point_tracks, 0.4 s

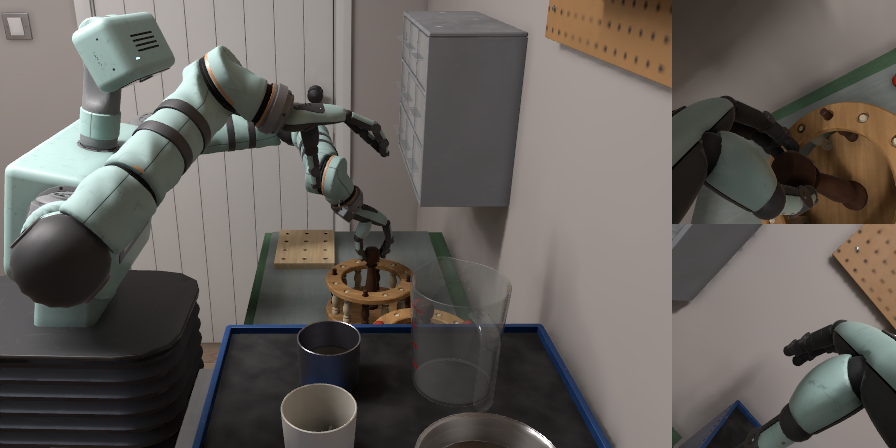R 17 -80 871, 43 80 43, 89 -46 -2, 81, tips 13 -10 103, 18 89 104, 3 90 105. L 75 59 1285, 0 92 38, -89 18 -42, 29, tips 13 -16 104, 20 -57 105, 6 -58 105. Base. Camera 710, 0 -92 -39
0: (307.8, 84.9, 0.820)
1: (314.3, 181.1, 0.872)
2: (380.2, 146.4, 0.871)
3: (0.013, -0.010, 0.103)
4: (0.018, 0.089, 0.104)
5: (0.003, 0.090, 0.105)
10: (373.7, 196.1, 1.239)
11: (361.6, 255.0, 1.274)
12: (383.0, 250.1, 1.295)
13: (0.013, -0.016, 0.104)
14: (0.020, -0.057, 0.105)
15: (0.006, -0.058, 0.105)
base: (0.000, 0.000, 0.000)

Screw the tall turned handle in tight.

0: (307.8, 84.5, 0.821)
1: (314.2, 180.7, 0.873)
2: (380.1, 146.1, 0.871)
10: (373.6, 196.3, 1.238)
11: (360.2, 252.6, 1.285)
12: (383.9, 252.8, 1.284)
13: (0.013, -0.017, 0.104)
14: (0.020, -0.052, 0.105)
15: (0.006, -0.057, 0.105)
